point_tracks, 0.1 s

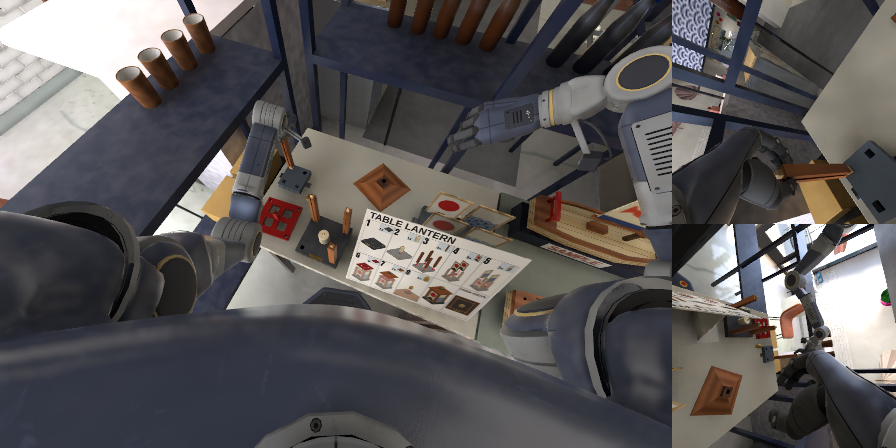R 300 -188 515, -10 -12 99, -98 20 -8, 35, tips 15 22 124, 24 72 125, 6 72 126, -10 40 66, -21 39 59. L -184 -304 775, -39 19 90, -40 84 -36, 16, tips 15 -31 124, 24 -62 125, 6 -61 126, -10 -40 62, -21 -39 55. Base. Head 8 67. Camera 805, 0 -39 -92
0: (511.3, 124.7, 0.397)
1: (476.4, 139.1, 0.517)
2: (454.0, 143.2, 0.513)
3: (0.015, 0.022, 0.124)
4: (0.024, 0.072, 0.125)
5: (0.006, 0.072, 0.126)
6: (-0.010, 0.040, 0.066)
7: (-0.021, 0.039, 0.059)
10: (289.0, 112.9, 0.667)
11: (279.3, 138.6, 0.768)
12: (284.3, 131.3, 0.781)
13: (0.015, -0.031, 0.124)
14: (0.024, -0.062, 0.125)
15: (0.006, -0.061, 0.126)
16: (-0.010, -0.040, 0.062)
17: (-0.021, -0.039, 0.055)
base: (0.000, 0.000, 0.000)
head: (0.137, 1.171)

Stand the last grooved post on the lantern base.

0: (511.4, 124.8, 0.397)
1: (476.5, 139.1, 0.517)
2: (454.2, 143.3, 0.513)
4: (0.024, 0.071, 0.125)
5: (0.006, 0.072, 0.125)
10: (286.4, 105.9, 0.635)
11: (278.3, 131.5, 0.741)
12: (281.7, 127.3, 0.748)
13: (0.015, -0.038, 0.122)
14: (0.023, -0.059, 0.124)
15: (0.006, -0.057, 0.124)
16: (-0.010, -0.040, 0.059)
17: (-0.021, -0.040, 0.054)
